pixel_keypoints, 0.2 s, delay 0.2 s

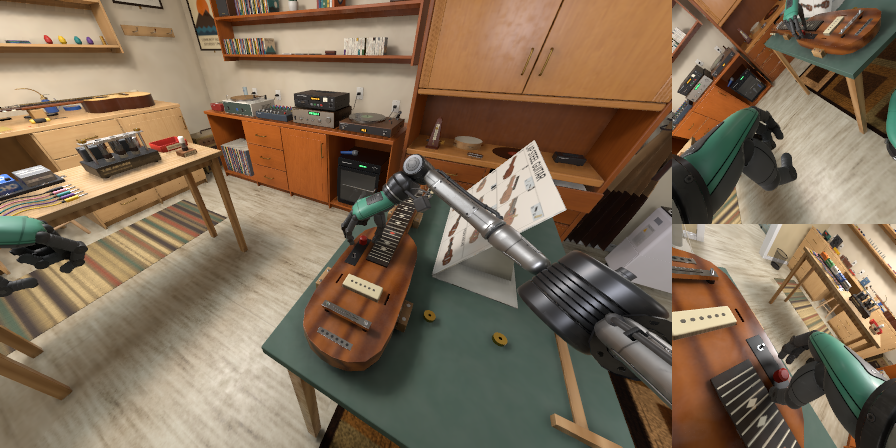R 73 40 602, -5 79 61, -100 -3 -4, 46, tips 15 16 125, 24 77 125, 6 78 125, -10 40 66, -22 39 59. L -450 88 358, 0 79 61, -68 45 -58, 13, tips 17 -27 106, 17 -67 108, 6 -43 74, -10 -40 66, -21 -39 59. Base. Head 0 30. Camera 1293, 0 -79 -61

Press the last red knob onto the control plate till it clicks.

R535460478542518480515517481t500500500i500500500m500500500r500499500l500500500 L149491500203591496235571504t500500500i500501499m500499499r500500500l500500500 B500500500
